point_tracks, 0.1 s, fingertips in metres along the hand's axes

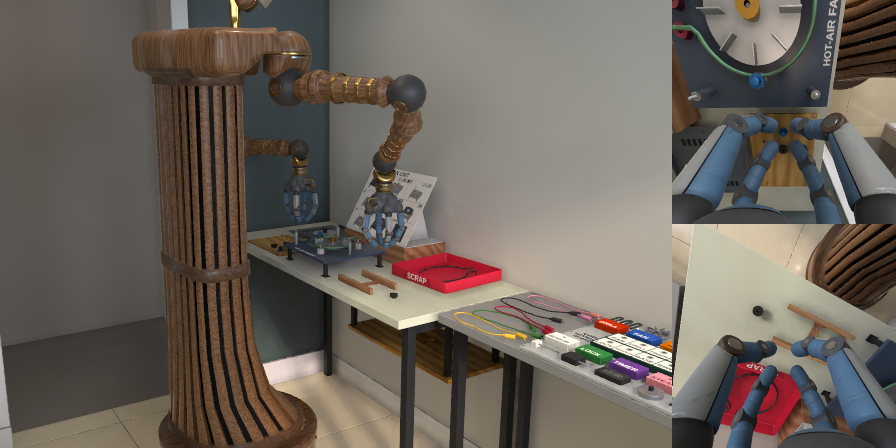R 164 62 2482, 0 97 22, -22 -22 95, 36, tips 0 -28 179, 27 0 178, 0 27 178, -28 0 179. L -145 -29 2956, 1 98 22, -24 21 -95, 31, tips 0 25 179, 26 0 179, 0 -26 179, -25 0 179. Base. Camera 789, 0 -98 -22
0: (382.9, 207.2, 2.456)
1: (384.5, 242.9, 2.456)
2: (380.0, 239.1, 2.509)
3 thumb: (0.000, -0.028, 0.179)
4 index: (0.027, 0.000, 0.178)
5 middle: (0.000, 0.027, 0.178)
6 ring: (-0.028, 0.000, 0.179)
10: (299.4, 187.4, 2.930)
11: (298.2, 217.3, 2.932)
12: (301.7, 214.8, 2.981)
13 thumb: (0.000, 0.025, 0.179)
14 index: (0.026, 0.000, 0.179)
15 middle: (0.000, -0.026, 0.179)
16 ring: (-0.025, 0.000, 0.179)
base: (0.000, 0.000, 0.000)

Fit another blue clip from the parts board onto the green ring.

0: (382.9, 207.2, 2.456)
1: (384.5, 243.0, 2.456)
2: (380.0, 239.1, 2.509)
3 thumb: (0.000, -0.028, 0.178)
4 index: (0.028, 0.000, 0.179)
5 middle: (0.000, 0.028, 0.179)
6 ring: (-0.028, 0.000, 0.178)
10: (288.9, 187.5, 2.949)
11: (287.5, 217.1, 2.950)
12: (291.2, 214.6, 2.999)
16 ring: (-0.026, 0.000, 0.179)
